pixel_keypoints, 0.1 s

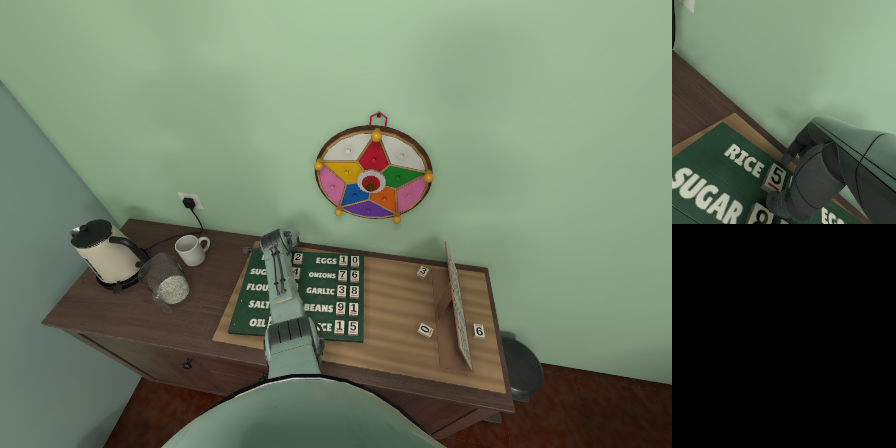R -184 111 1110, 0 65 76, 7 -76 65, 29, tips 19 23 149, 20 89 150, 8 53 84, -13 50 75. Base. Head -16 49. Camera 968, 0 -66 -75

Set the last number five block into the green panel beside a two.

R445510480448551478452531485t500500500m500500504r500499504 B500500500
